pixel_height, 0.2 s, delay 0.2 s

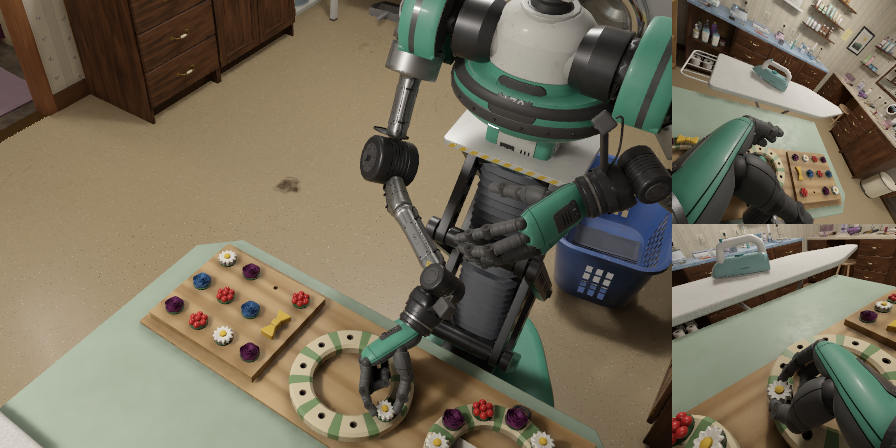R 89 969 591, 4 73 -68, -100 0 -6, 12, tips 16 29 124, 18 66 125, 6 45 63, -10 43 56, -22 42 51. L 212 647 707, -74 44 51, 51 -12 85, 96, tips 15 12 123, 21 -106 124, 4 -106 125, -13 -107 122, -28 -104 102. Camera 1021, 1 69 73, 100 -1 0

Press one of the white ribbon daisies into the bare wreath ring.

R383410039500500500488t504530489i503470488m500499500r500500500l500500500 L480213374
